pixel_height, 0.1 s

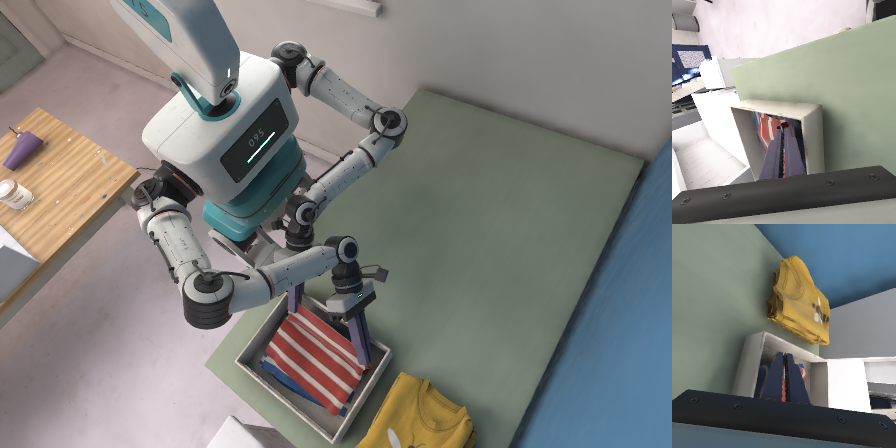R -121 939 188, 9 63 -77, -44 -67 -60, 6. L -297 942 321, -25 73 -64, 44 67 59, 4. Base. Camera 1004, -17 85 50, 98 20 0

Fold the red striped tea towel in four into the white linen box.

R363357066500500500511 L293306063500500500513 B500500500
